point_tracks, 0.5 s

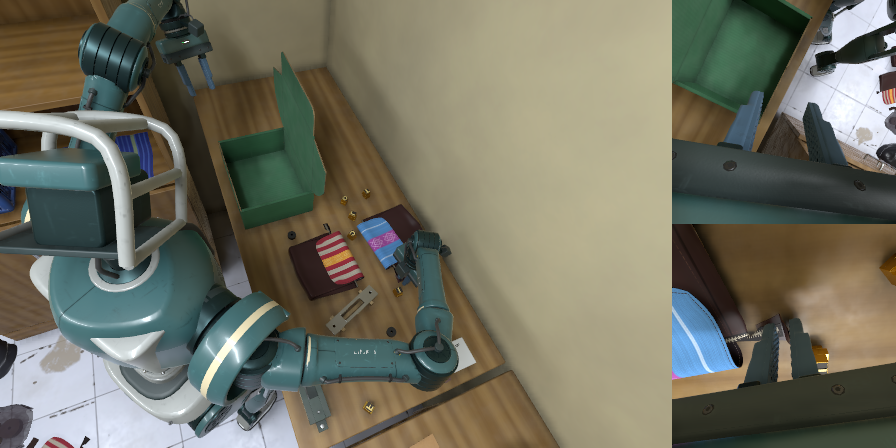R 198 158 1041, -9 53 84, 50 76 -42, 12. L -339 -344 902, 19 78 60, -79 48 -38, 41. Base. Camera 965, 8 -53 -85
0: (414.5, 259.0, 0.940)
1: (399.9, 272.9, 1.048)
2: (406.3, 282.0, 1.035)
10: (179.1, 34.2, 0.830)
11: (189.1, 90.5, 0.890)
12: (211.6, 82.4, 0.913)
base: (0.000, 0.000, 0.000)

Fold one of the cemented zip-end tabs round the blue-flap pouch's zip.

0: (413.6, 260.1, 0.947)
1: (399.2, 273.8, 1.055)
2: (405.6, 282.9, 1.041)
